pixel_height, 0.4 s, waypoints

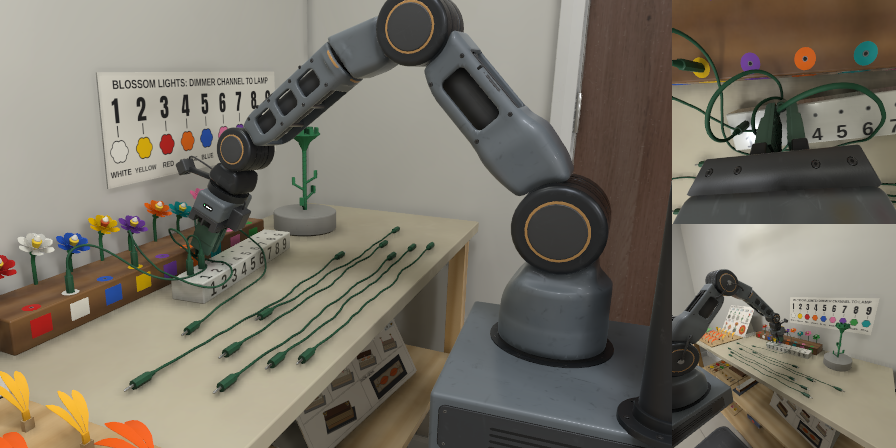R -227 293 981, -43 89 16, 35 0 94, 11. Base. Camera 366, 0 25 97, 100 0 0

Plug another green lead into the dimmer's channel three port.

R208241074500500500489
